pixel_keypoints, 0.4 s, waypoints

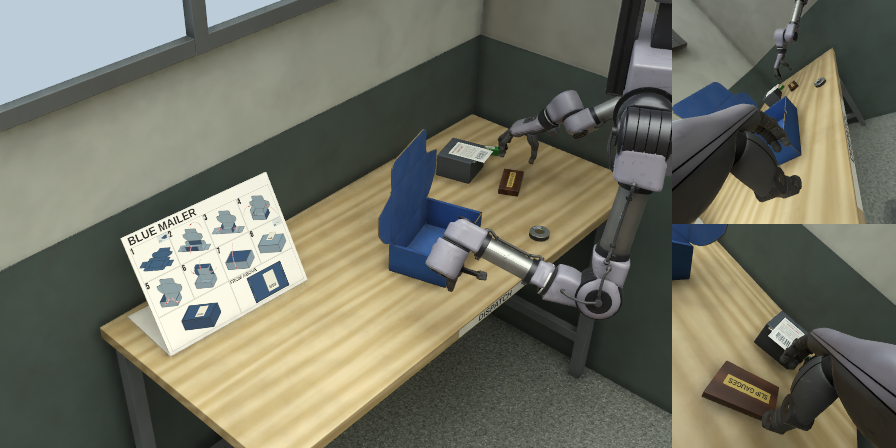R 538 -202 2633, -7 79 61, -91 -30 29, 71, tips 14 4 124, 24 89 125, 5 90 125, -15 90 122, -37 89 109. L 277 125 2103, 1 64 77, -24 75 -62, 44, tips 15 -17 124, 23 -76 126, 5 -76 125, -13 -77 121, -34 -77 110. Base. Camera 1451, -1 -82 -58

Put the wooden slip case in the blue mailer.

R687345500691403501665391500t500500500i500500500m500500500r500500500l500500500 L620530500613591501616563499t500500500i500500500m500500500r500500500l500500500 B446485573
